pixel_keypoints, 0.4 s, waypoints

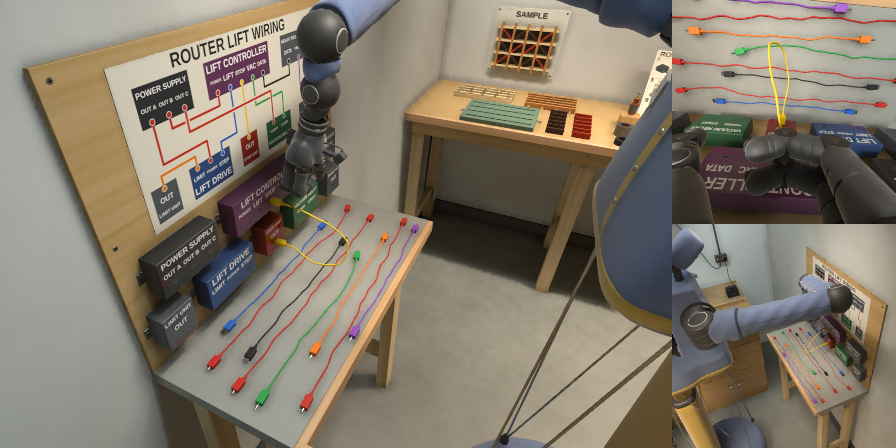R -88 -66 981, -22 72 66, -44 53 -73, 63, tips 0 -107 167, 15 -22 124, -15 -21 124. Base. Camera 768, 0 -81 -58

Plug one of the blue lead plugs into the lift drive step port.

R470392496470443499452471492t500492495i500497496m500496496 B500500500
